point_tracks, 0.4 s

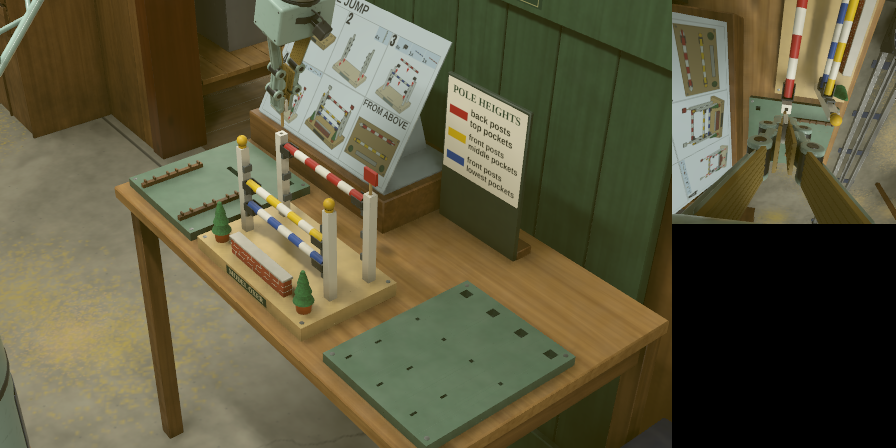R -103 -242 1884, -15 68 71, -80 34 -49, 5. Camera 1938, -1 -83 -56
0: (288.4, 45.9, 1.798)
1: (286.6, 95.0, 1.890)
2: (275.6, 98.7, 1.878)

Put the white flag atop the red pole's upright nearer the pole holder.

0: (287.3, 52.4, 1.805)
1: (284.3, 101.1, 1.896)
2: (275.8, 104.1, 1.886)
